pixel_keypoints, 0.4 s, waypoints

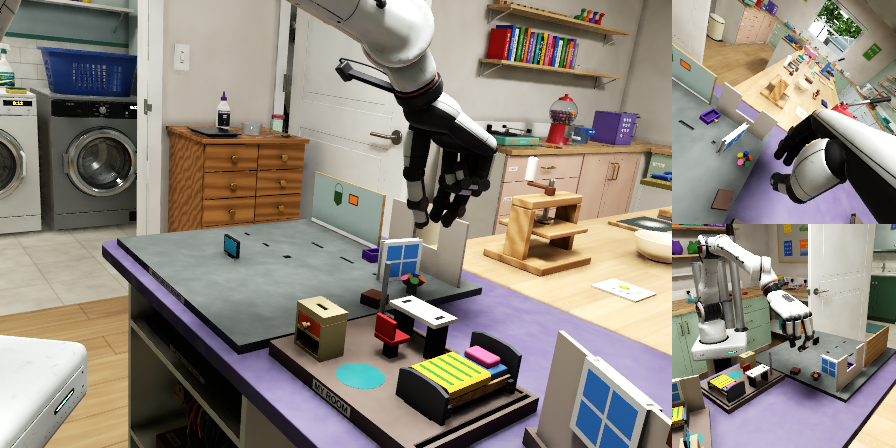R 149 -16 892, -7 96 29, 79 -12 60, 22, tips 21 45 177, 34 88 178, 9 88 178, -14 57 94, -31 56 85. Base. Camera 378, 10 -96 -26

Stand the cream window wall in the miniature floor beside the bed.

R622351655607452653621450646t500501500i500499500m500500500r500500500l501500499 B500500500
